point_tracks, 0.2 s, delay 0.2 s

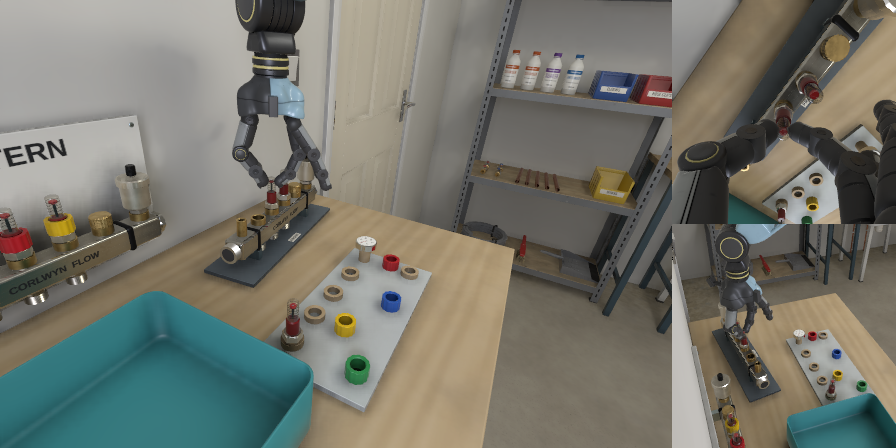R -121 -91 674, -7 89 45, 97 -4 23, 9, tips 0 -18 176, 30 98 176, 0 15 178, -30 98 175. Camera 378, 7 -89 -45
0: (270.2, 109.1, 0.619)
1: (262.9, 174.9, 0.670)
2: (278.6, 174.8, 0.677)
3: (0.000, -0.018, 0.176)
4: (0.030, 0.098, 0.176)
5: (0.000, 0.015, 0.178)
6: (-0.030, 0.098, 0.175)

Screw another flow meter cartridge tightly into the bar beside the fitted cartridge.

0: (270.1, 108.1, 0.619)
1: (265.3, 173.7, 0.672)
2: (276.1, 174.2, 0.674)
3: (0.000, -0.007, 0.172)
5: (0.000, -0.001, 0.171)
6: (-0.030, 0.098, 0.176)
